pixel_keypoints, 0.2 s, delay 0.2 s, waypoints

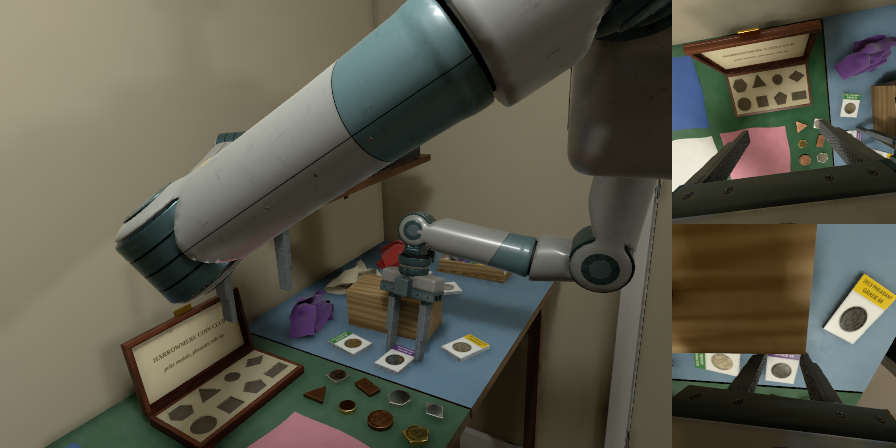R 147 266 1041, -9 99 10, 76 14 -64, 59. L -137 132 871, 8 95 29, 60 -28 75, 128. Base. Camera 589, -8 -95 -30

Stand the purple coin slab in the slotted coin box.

R574581485554656484583671488 L414514500450585500392634500 B500500500
